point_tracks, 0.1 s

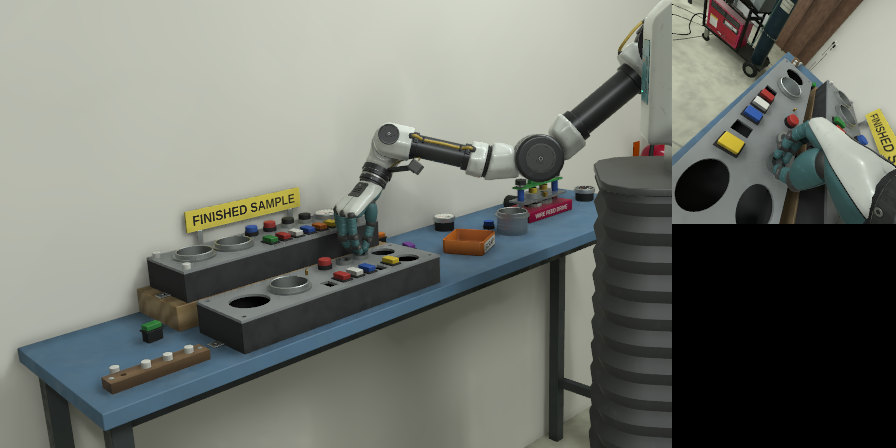R 51 50 1636, 5 97 24, -76 19 -62, 6, tips 15 35 124, 24 55 125, 7 56 124, -10 40 66, -22 39 60. Base. Camera 535, -6 -97 -24
0: (356.8, 190.9, 1.607)
1: (363.6, 245.3, 1.644)
2: (354.4, 247.9, 1.628)
3: (0.015, 0.035, 0.124)
4: (0.024, 0.055, 0.125)
5: (0.007, 0.056, 0.124)
6: (-0.010, 0.040, 0.066)
7: (-0.022, 0.039, 0.060)
base: (0.000, 0.000, 0.000)

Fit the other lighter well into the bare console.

0: (358.1, 196.3, 1.611)
1: (365.3, 250.4, 1.648)
2: (356.3, 253.1, 1.632)
3: (0.016, 0.038, 0.124)
4: (0.024, 0.058, 0.126)
5: (0.006, 0.058, 0.126)
6: (-0.010, 0.040, 0.065)
7: (-0.021, 0.039, 0.059)
